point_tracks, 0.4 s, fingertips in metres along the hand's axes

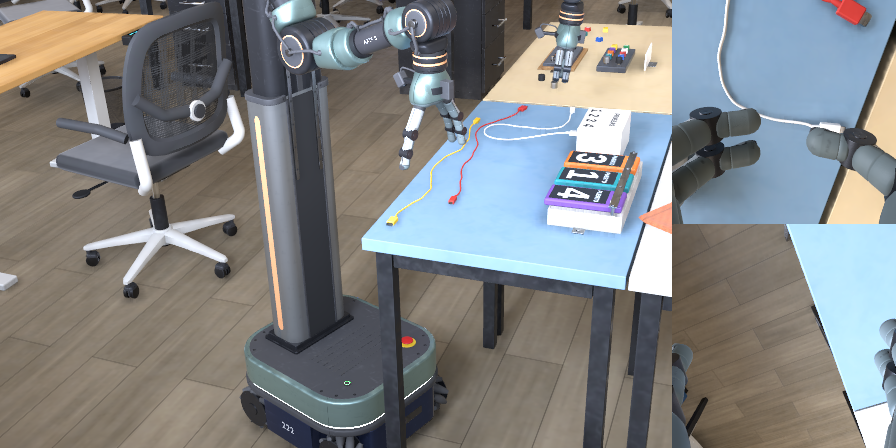R 172 -137 1596, 7 89 45, 70 -36 61, 126, tips 0 -75 146, 12 74 147, -12 74 147. L 577 -370 2283, -6 90 43, 25 -41 88, 28, tips 0 23 129, 12 -22 131, -12 -23 130. Base. Camera 839, -7 -89 -45
0: (429.5, 82.9, 1.542)
1: (404.3, 160.1, 1.551)
2: (455.9, 134.8, 1.641)
3 thumb: (0.000, -0.075, 0.146)
4 index: (0.012, 0.074, 0.147)
5 middle: (-0.012, 0.074, 0.147)
10: (567.3, 32.9, 2.231)
11: (559.3, 76.7, 2.304)
12: (558.7, 81.6, 2.262)
13 thumb: (0.000, 0.023, 0.129)
14 index: (0.012, -0.022, 0.131)
15 middle: (-0.012, -0.023, 0.130)
base: (0.000, 0.000, 0.000)

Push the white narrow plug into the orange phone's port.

0: (429.9, 82.5, 1.543)
1: (404.7, 159.6, 1.551)
2: (456.2, 134.5, 1.641)
10: (567.9, 37.7, 2.248)
11: (559.4, 81.7, 2.317)
12: (564.0, 86.2, 2.277)
14 index: (0.012, -0.021, 0.131)
15 middle: (-0.012, -0.022, 0.131)
base: (0.000, 0.000, 0.001)
